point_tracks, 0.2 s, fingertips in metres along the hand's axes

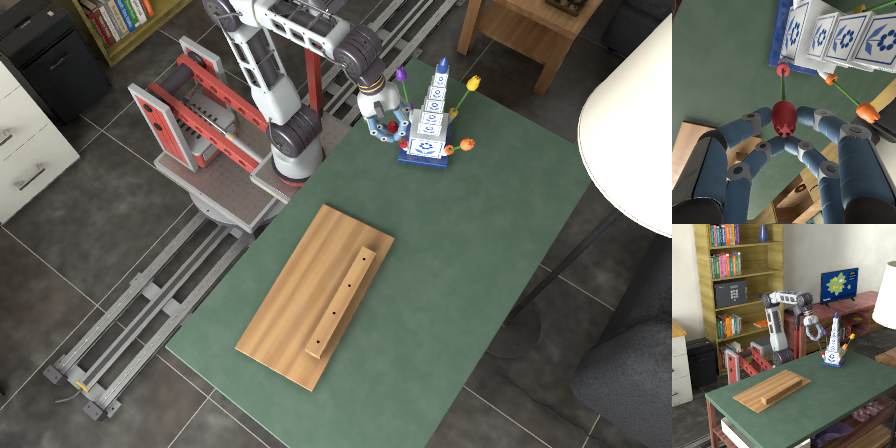R 135 -222 1321, 37 52 77, 93 -24 -28, 22, tips 19 -18 146, 18 20 146, -18 5 146, -18 -5 146. Base. Camera 2158, -2 -41 -91
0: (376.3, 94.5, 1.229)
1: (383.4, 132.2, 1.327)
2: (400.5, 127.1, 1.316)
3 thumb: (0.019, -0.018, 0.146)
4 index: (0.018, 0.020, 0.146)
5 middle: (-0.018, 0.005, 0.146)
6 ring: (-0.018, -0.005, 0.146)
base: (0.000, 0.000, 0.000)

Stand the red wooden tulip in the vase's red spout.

0: (377.2, 95.7, 1.233)
1: (387.1, 132.2, 1.330)
2: (398.2, 128.9, 1.322)
3 thumb: (0.019, -0.006, 0.142)
4 index: (0.018, 0.002, 0.139)
5 middle: (-0.018, -0.013, 0.136)
6 ring: (-0.018, 0.014, 0.136)
